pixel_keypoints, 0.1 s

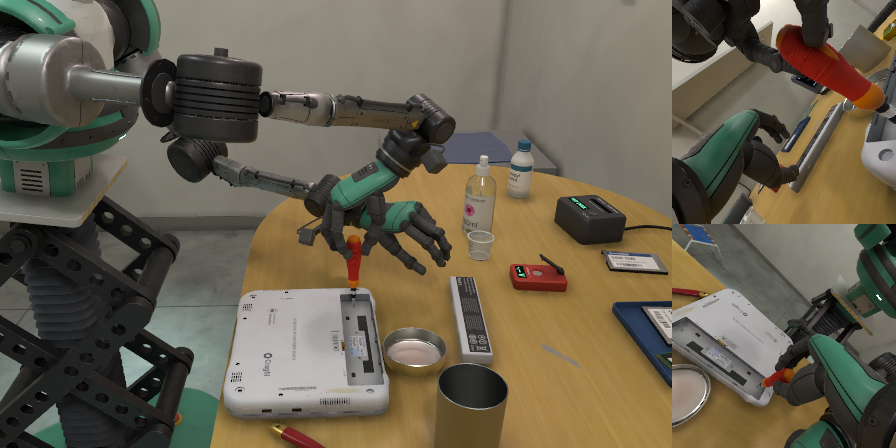R 28 37 955, -2 90 44, -99 5 -14, 15, tips 14 31 124, 23 59 125, 5 63 125, -10 43 56, -22 42 51. L 155 63 1031, 69 72 7, -47 36 81, 44, tips 15 -17 124, 23 -76 125, 6 -76 125, -10 -40 66, -22 -39 59. Camera 574, 0 -90 -43

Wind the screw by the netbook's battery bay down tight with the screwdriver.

R520428502524537499511537503t501519494i499496499m500487494r500500500l500500500 L543477500580565502605545498t500500500i500500500l500500500
